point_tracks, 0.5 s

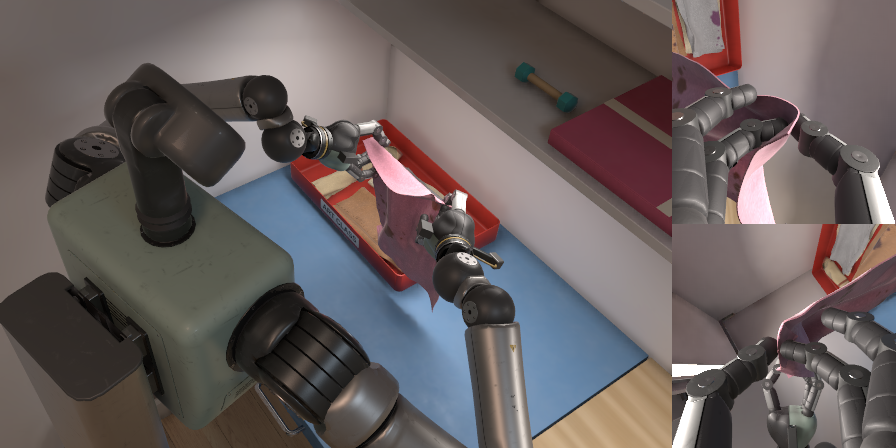R 194 -29 1362, 5 -47 88, -39 80 45, 0, tips 0 -13 146, 23 38 147, 0 5 142, -23 38 147. L 83 -146 1471, 74 -2 68, 40 -79 -46, 0, tips 0 11 146, 23 -30 147, 0 -4 139, -23 -30 147. Base. Camera 1349, 1 -69 -73
0: (450.7, 240.1, 1.256)
1: (447.5, 202.2, 1.358)
2: (442.3, 211.4, 1.367)
3: (0.000, -0.013, 0.146)
4: (0.023, 0.038, 0.147)
5: (0.000, 0.005, 0.142)
6: (-0.023, 0.038, 0.147)
10: (332.1, 142.9, 1.390)
11: (380.7, 141.9, 1.467)
12: (376.2, 150.7, 1.476)
13: (0.000, 0.011, 0.146)
14: (0.023, -0.030, 0.147)
15: (0.000, -0.004, 0.139)
16: (-0.023, -0.030, 0.147)
base: (0.000, 0.000, 0.000)

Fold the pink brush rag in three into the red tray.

0: (451.7, 237.3, 1.258)
1: (448.6, 199.8, 1.359)
2: (443.5, 208.9, 1.368)
3: (0.000, -0.008, 0.144)
5: (0.000, -0.002, 0.138)
10: (333.4, 140.9, 1.394)
11: (381.8, 140.0, 1.471)
12: (377.3, 148.7, 1.480)
13: (0.000, 0.008, 0.144)
14: (0.023, -0.031, 0.147)
15: (0.000, 0.003, 0.135)
16: (-0.023, -0.029, 0.147)
